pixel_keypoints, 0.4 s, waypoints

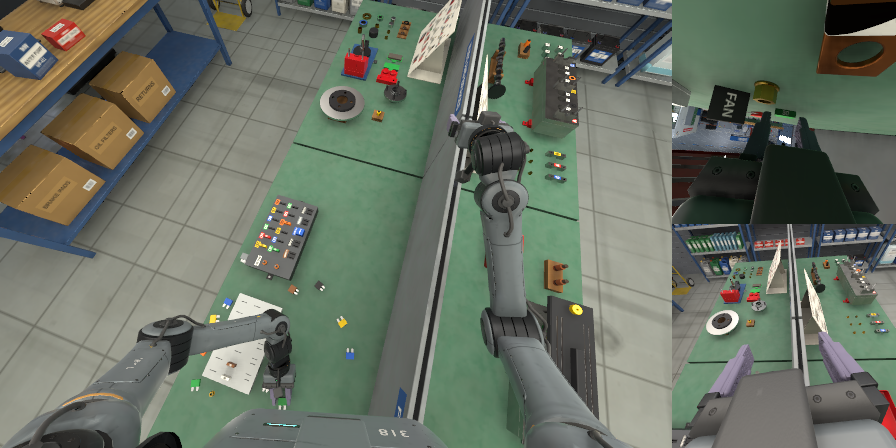R 343 -252 593, 23 -61 76, 97 17 -17, 94. L -180 584 791, 0 97 26, 100 0 0, 37. Base. Camera 973, 0 -36 -93

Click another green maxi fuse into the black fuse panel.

R647372500 L443715509454758509437758509 B500500500
